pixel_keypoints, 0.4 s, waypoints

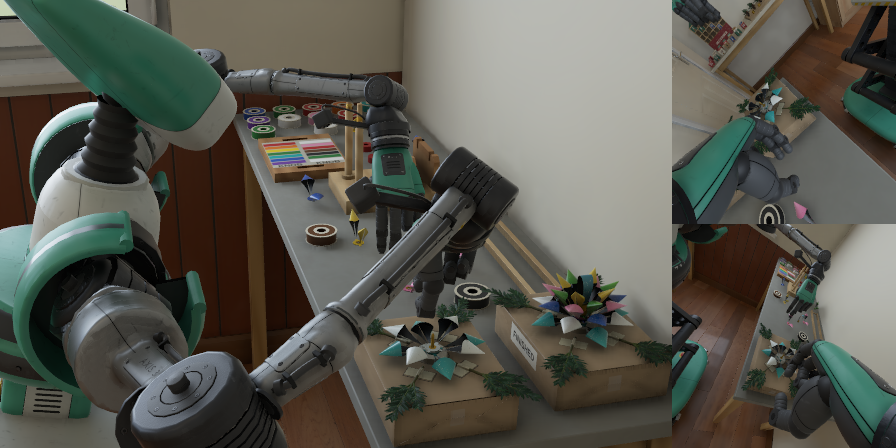R 95 88 1054, -9 88 47, 1 -47 88, 13, tips 17 27 106, 17 66 108, 6 44 74, -10 40 66, -22 39 59. L 77 22 1468, 2 87 49, -9 -48 87, 29, tips 15 -23 125, 24 -68 125, 6 -67 125, -10 -40 66, -21 -39 59. Base. Camera 774, 0 -91 -42

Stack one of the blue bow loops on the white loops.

R599474500585631498582604502t500500500i500500500m500500500r500500500l500500500 L522406556519451574523481590t500494500i500503500m500503499l500500500 B500500500
